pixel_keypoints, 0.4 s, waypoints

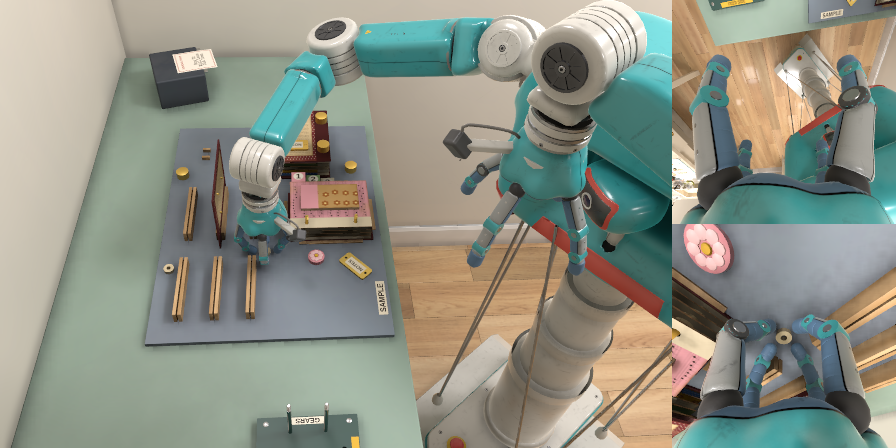R -130 44 1101, -3 66 75, -100 3 -7, 28, tips 0 -21 123, 21 0 123, 0 21 123, -21 0 123. L 200 0 656, -3 66 75, -65 -58 48, 126, tips 0 73 123, 73 0 123, 0 -73 123, -73 0 123. Base. Camera 883, 3 -66 -75

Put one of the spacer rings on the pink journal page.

R425470502438536502419536503t500508500i492500500m500492500r508500500 L714373500
